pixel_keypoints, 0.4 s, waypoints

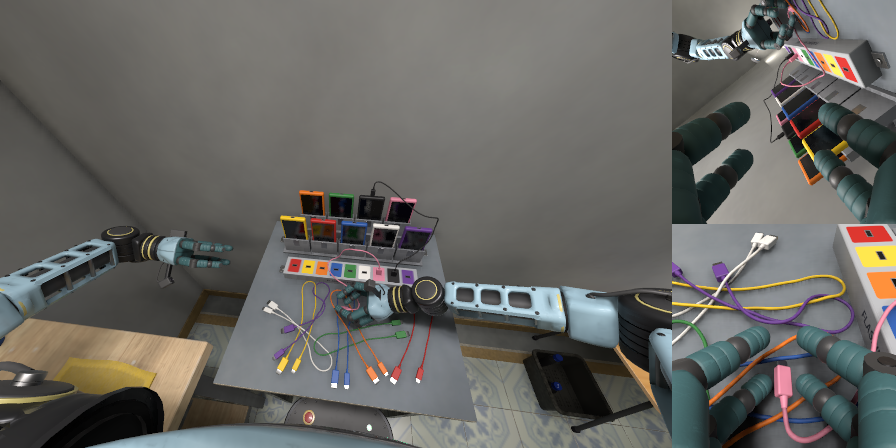R 22 215 596, -84 26 48, 15 -73 66, 16, tips 19 -16 131, 19 16 131, -19 16 131, -19 -16 131. L -285 79 559, 98 15 15, -16 7 98, 43, tips 19 30 131, 19 -29 131, -19 -30 131, -19 30 131. Base. Camera 621, 0 -67 -75

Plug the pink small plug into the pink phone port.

R549613505506632500508608509t500501500i500500500m500500500r500500500 L334536500391545506380547493t500500500i500500500m500499499r500501500
